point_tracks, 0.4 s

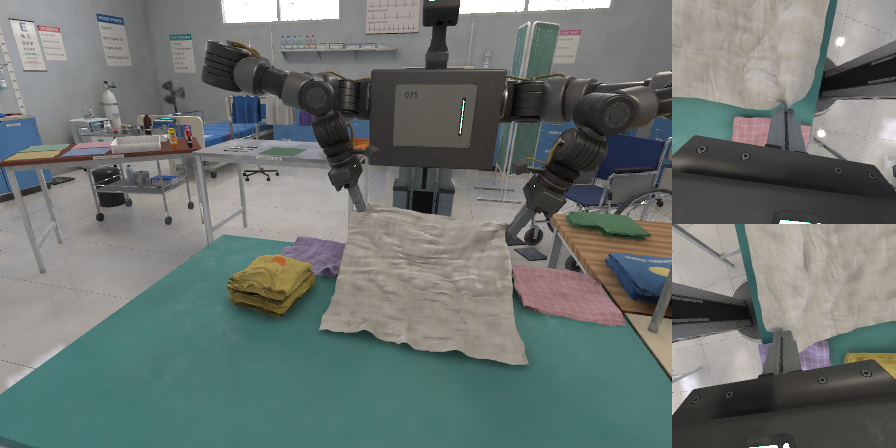R 63 -46 966, 36 86 37, -25 47 -85, 2. L 413 10 867, -36 76 54, 29 -46 84, 2. Base. Camera 1277, 0 -93 -37
0: (342.9, 162.8, 0.922)
1: (360.3, 203.5, 0.975)
2: (358.6, 207.1, 0.957)
10: (548.1, 185.1, 0.802)
11: (512.9, 225.0, 0.876)
12: (513.9, 229.5, 0.858)
base: (0.000, 0.000, 0.000)

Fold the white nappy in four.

0: (343.6, 163.6, 0.928)
1: (360.6, 203.9, 0.982)
2: (359.1, 207.3, 0.965)
10: (547.3, 186.3, 0.808)
11: (512.5, 225.6, 0.883)
12: (513.4, 229.8, 0.866)
